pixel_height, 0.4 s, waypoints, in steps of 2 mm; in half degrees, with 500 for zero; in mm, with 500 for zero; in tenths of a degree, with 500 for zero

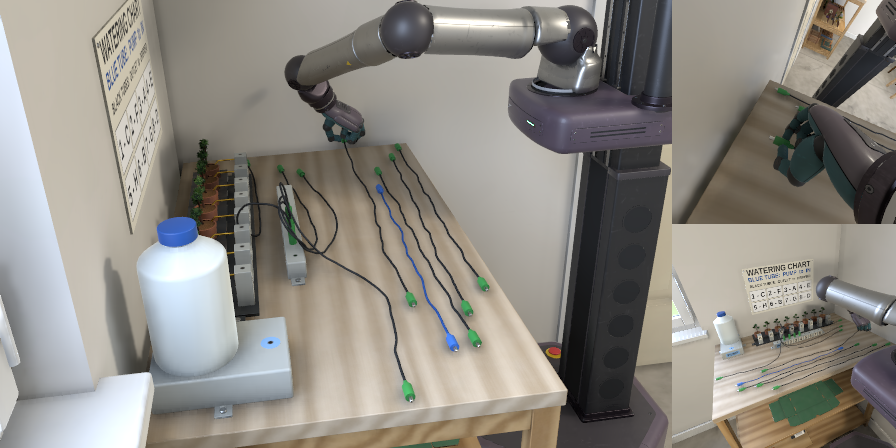R -9 590 1636, -13 94 31, 99 10 10, 1, tips 18 35 106, 18 57 108, 6 44 62, -10 42 55, -22 42 50. Base. Camera 1493, -2 44 90, 100 5 0

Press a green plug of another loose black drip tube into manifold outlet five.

R331142475456522498499t501513493i503487492m500500500r499502500l500500501 B500500500
